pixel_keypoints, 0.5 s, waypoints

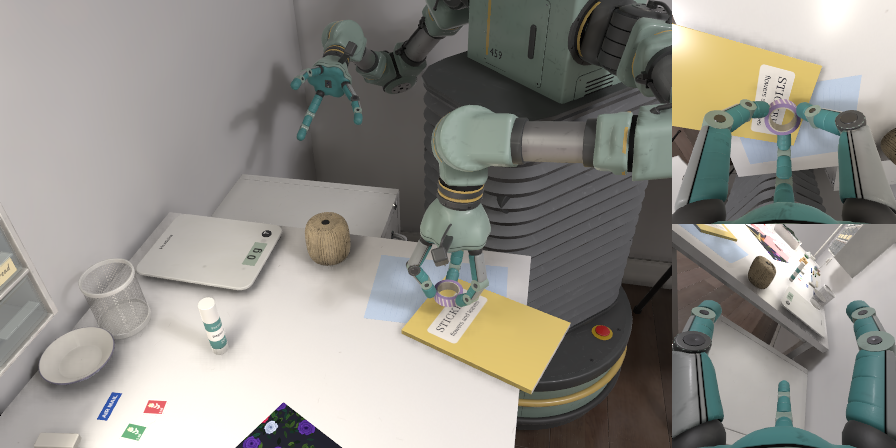R -36 -225 1236, -21 80 -56, -98 -16 15, 142, tips 0 -82 147, 71 41 147, -71 41 147. L 164 93 891, 0 84 54, -99 7 -11, 35, tips 0 25 146, 23 -13 146, -22 -12 146. Camera 811, -9 -78 -61

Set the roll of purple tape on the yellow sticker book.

R494275501520342501443326501 L618490500596594501622592499t500494498i490506496m508504497
